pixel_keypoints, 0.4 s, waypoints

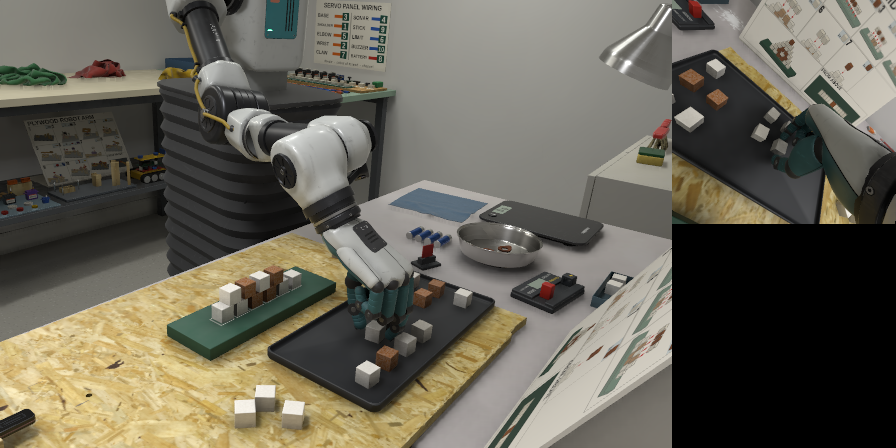R 51 126 711, -6 93 35, 85 23 -47, 15, tips 15 25 124, 15 68 126, 6 43 74, -10 40 66, -21 39 59. Base. Camera 399, 6 -94 -35

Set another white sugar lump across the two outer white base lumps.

R548519500530646497549656502t500505500i500491499m500500500r500500499l501500500 B500500500
